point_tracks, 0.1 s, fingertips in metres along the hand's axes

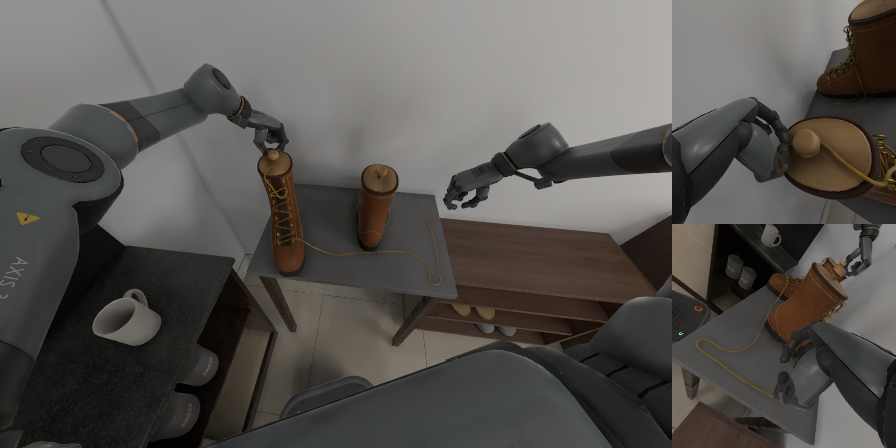R 351 -49 646, 1 65 76, -100 -6 7, 4, tips 18 32 108, 25 61 109, 6 43 75, -13 40 67. L -182 -212 666, -1 63 78, -71 54 -45, 0, tips 17 -39 108, 24 -51 110, 6 -45 65, -13 -42 58. Base. Camera 629, 0 -65 -76
0: (476.3, 171.9, 0.555)
1: (461.0, 206.4, 0.646)
2: (452.4, 205.9, 0.647)
3 thumb: (0.018, 0.032, 0.108)
4 index: (0.025, 0.061, 0.109)
5 middle: (0.006, 0.043, 0.075)
6 ring: (-0.013, 0.040, 0.067)
10: (264.3, 110.3, 0.573)
11: (270.9, 152.9, 0.661)
12: (276.5, 150.2, 0.670)
13 thumb: (0.017, -0.039, 0.108)
14 index: (0.024, -0.051, 0.110)
15 middle: (0.006, -0.045, 0.065)
16 ring: (-0.013, -0.042, 0.058)
base: (0.000, 0.000, 0.000)

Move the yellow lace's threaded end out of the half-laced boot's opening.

0: (476.4, 172.0, 0.555)
1: (461.1, 206.4, 0.645)
2: (452.5, 205.9, 0.647)
6 ring: (-0.013, 0.040, 0.066)
10: (264.0, 108.9, 0.568)
11: (269.4, 150.1, 0.662)
12: (275.0, 147.3, 0.671)
13 thumb: (0.018, -0.043, 0.106)
14 index: (0.024, -0.046, 0.107)
16 ring: (-0.013, -0.041, 0.058)
